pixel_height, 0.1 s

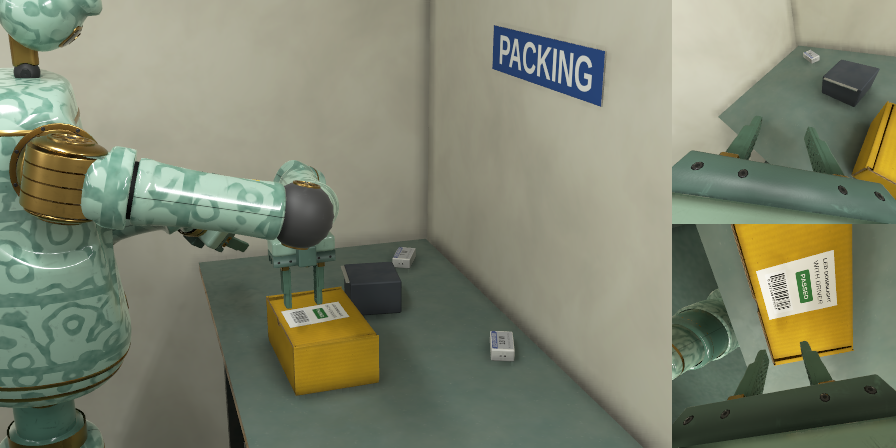R -72 621 1440, 0 100 1, 96 0 28, 45. L -227 590 1698, 43 52 74, 65 40 -65, 60. Base. Camera 782, -1 32 95, 100 2 0

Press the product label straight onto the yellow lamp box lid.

R309307167499500500507 L231235192 B500500500
